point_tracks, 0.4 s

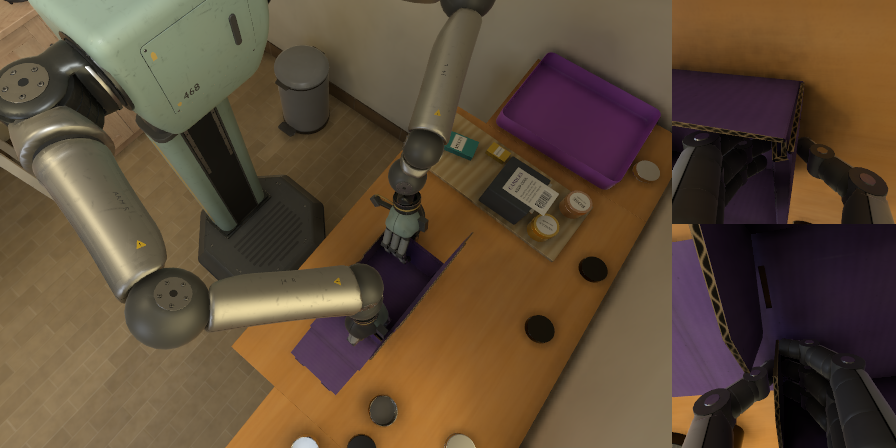R 73 240 911, 12 47 88, 70 -66 26, 0, tips 0 -12 144, 23 3 143, 0 3 145, -23 3 144. L 171 56 972, 12 65 75, 69 -60 41, 20, tips 0 20 143, 23 -19 146, 0 -18 145, -23 -23 145. Base. Camera 957, 0 -36 -93
0: (363.8, 313.9, 0.806)
1: (363.8, 331.2, 0.908)
2: (369.7, 324.8, 0.914)
3: (0.000, -0.012, 0.144)
4: (0.023, 0.003, 0.143)
5: (0.000, 0.003, 0.145)
6: (-0.023, 0.003, 0.144)
10: (405.7, 212.8, 0.882)
11: (410.0, 240.8, 0.980)
12: (399.9, 250.9, 0.964)
13: (0.000, 0.020, 0.143)
14: (0.023, -0.019, 0.146)
15: (0.000, -0.018, 0.145)
16: (-0.023, -0.023, 0.145)
base: (0.000, 0.000, 0.000)

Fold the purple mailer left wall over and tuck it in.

0: (363.0, 314.4, 0.825)
1: (363.5, 330.9, 0.928)
2: (369.3, 324.6, 0.933)
3: (0.000, 0.007, 0.136)
4: (0.023, -0.002, 0.143)
5: (0.000, -0.004, 0.142)
6: (-0.023, 0.000, 0.143)
10: (409.6, 209.2, 0.888)
11: (408.2, 243.2, 0.977)
12: (403.2, 247.7, 0.967)
13: (0.000, 0.005, 0.139)
14: (0.023, -0.012, 0.144)
15: (0.000, -0.011, 0.144)
16: (-0.023, -0.017, 0.145)
base: (0.000, 0.000, -0.001)
